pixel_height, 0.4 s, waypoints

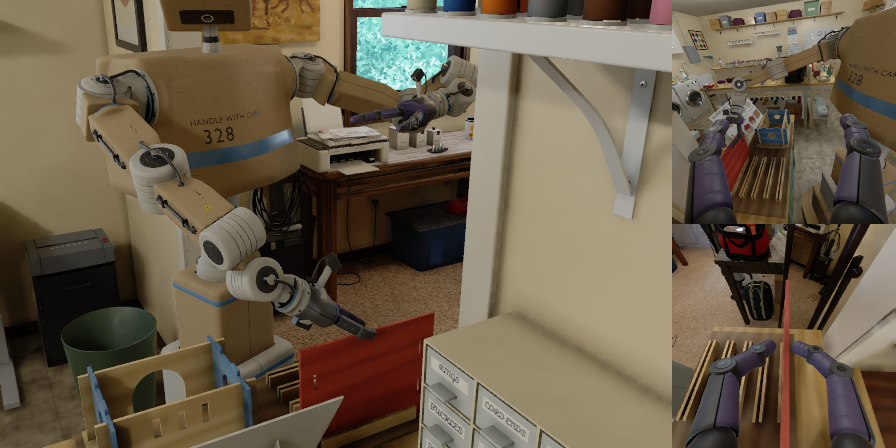R 47 550 975, 71 57 40, 49 0 -87, 17, tips 0 -17 146, 0 17 147. L 88 276 1337, -79 13 -59, -59 5 80, 126, tips 0 75 146, 0 -74 147. Base. Camera 777, 0 35 94, 100 0 0

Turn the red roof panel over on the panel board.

R362329222500500500490t500506500i500495500 L377123501 B500500501
